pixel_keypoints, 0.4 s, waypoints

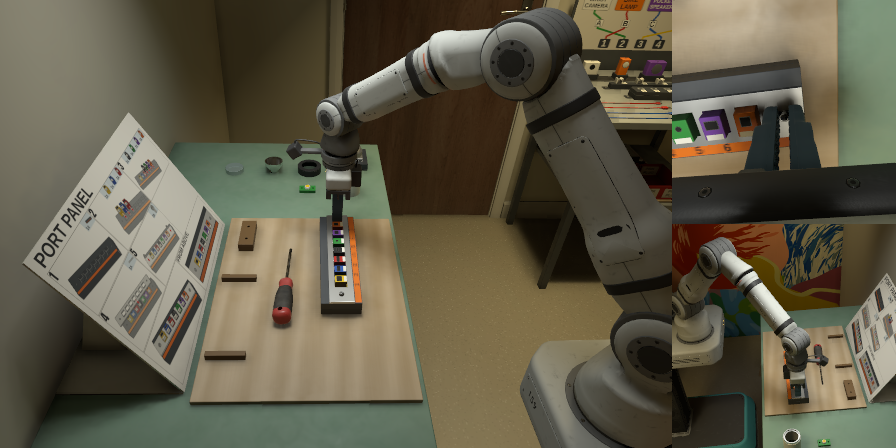R 3 -21 1048, -2 80 60, 1 -60 80, 7. Base. Camera 674, 3 -80 -60

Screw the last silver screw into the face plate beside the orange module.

R502409500496487505504481495
